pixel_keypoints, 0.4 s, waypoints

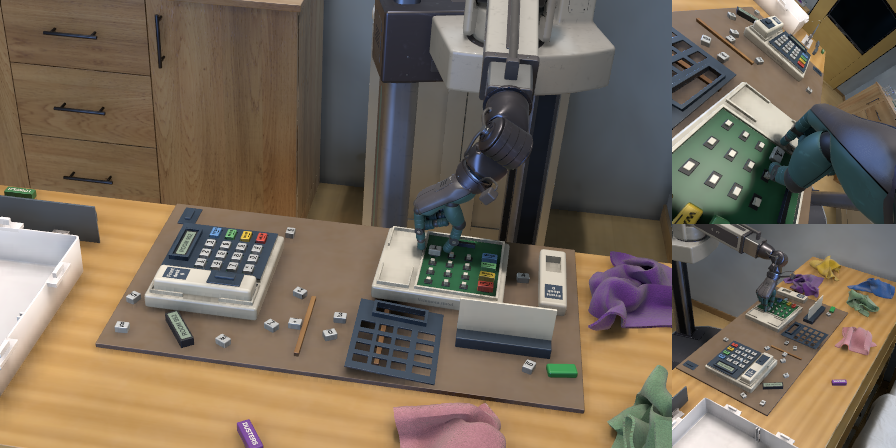R 174 36 1734, 4 85 53, -97 -10 23, 11, tips 15 26 122, 15 72 123, 7 33 73, -8 29 67, -18 31 59. Base. Camera 1025, 3 -84 -54

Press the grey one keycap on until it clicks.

R605428495616519494598517494t500501500i500498500m499503509r500502507l500501507
